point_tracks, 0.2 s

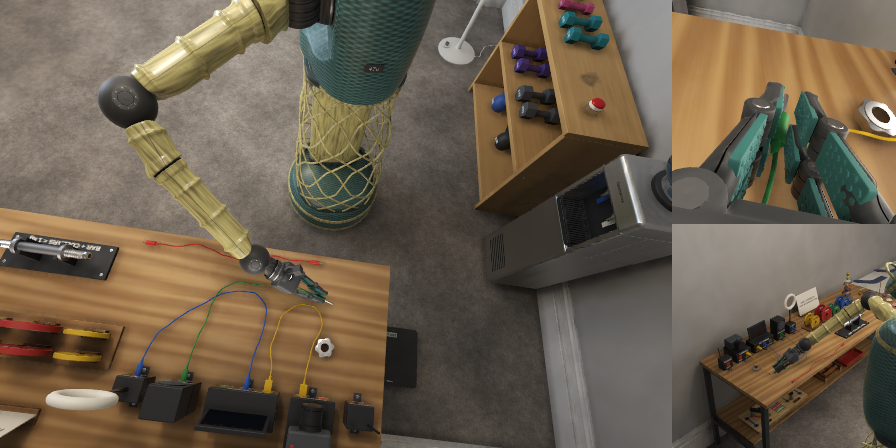R -57 223 982, 76 53 38, -39 84 -39, 13. Base. Camera 1055, 11 -37 -92
0: (285.5, 276.4, 0.936)
1: (319.1, 289.4, 0.988)
2: (314.7, 299.1, 0.976)
base: (0.000, 0.000, 0.000)

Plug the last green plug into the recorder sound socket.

0: (281.9, 274.9, 0.910)
1: (313.0, 293.0, 0.963)
2: (308.4, 300.5, 0.953)
base: (0.000, 0.000, -0.001)
